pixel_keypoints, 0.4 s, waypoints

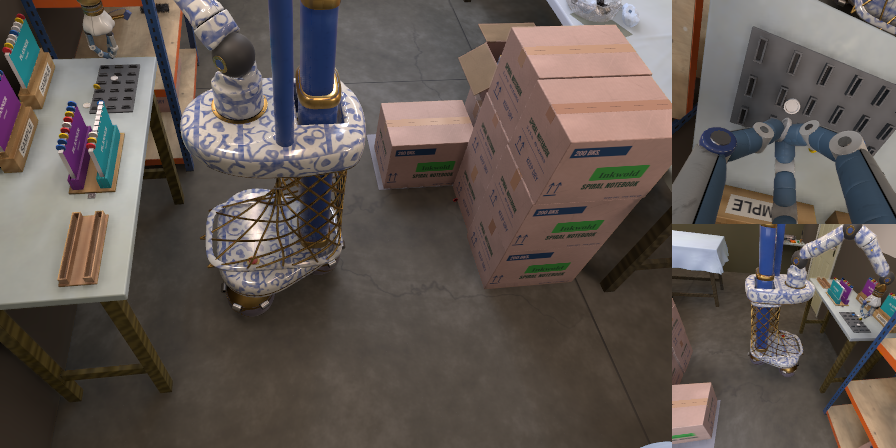R -731 -550 1667, -5 59 81, -5 81 -59, 0, tips 0 -9 146, 3 6 143, -7 5 146. Base. Camera 1915, 6 -59 -80

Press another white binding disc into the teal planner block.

R257211447272254457267272443t500529478i471480470m534478465 B500500500
